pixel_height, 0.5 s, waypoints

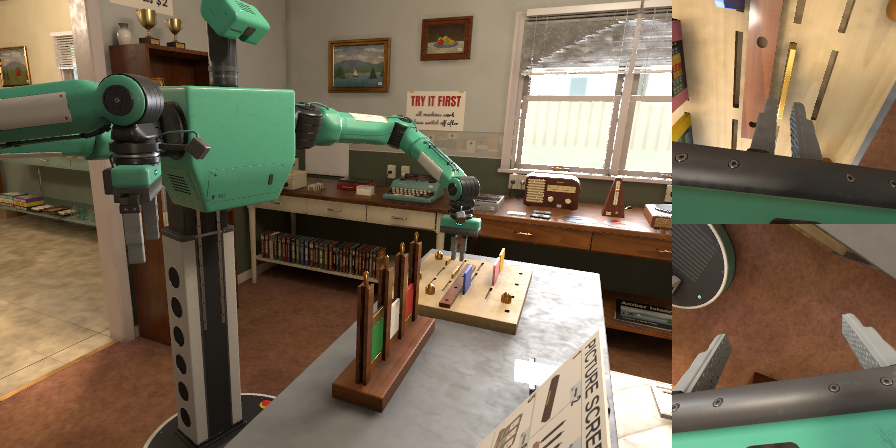R -288 207 672, 0 100 0, 20 0 -98, 110. L 374 444 1333, -1 100 -1, -89 0 45, 14. Base. Camera 527, 0 25 97, 100 -1 0

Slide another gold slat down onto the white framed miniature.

R144241321500500500500 L456264055500500499500
